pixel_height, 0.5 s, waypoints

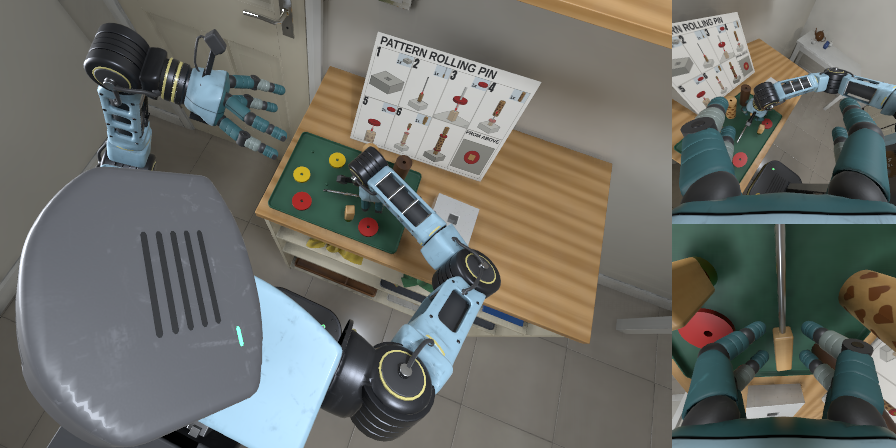R 150 854 374, 23 97 11, 17 -15 97, 36, tips 19 -26 131, 19 26 131, -19 26 131, -19 -26 131. L -82 466 339, 89 44 -7, 10 -36 -93, 112, tips 19 66 131, 19 -66 131, -19 -66 131, -19 66 131. Base. Camera 894, 4 95 32, 100 -4 0

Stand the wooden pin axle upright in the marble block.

R374197028500500500501t500500500i500500501m500500501r500500501 L273118429500500500500 B500500500
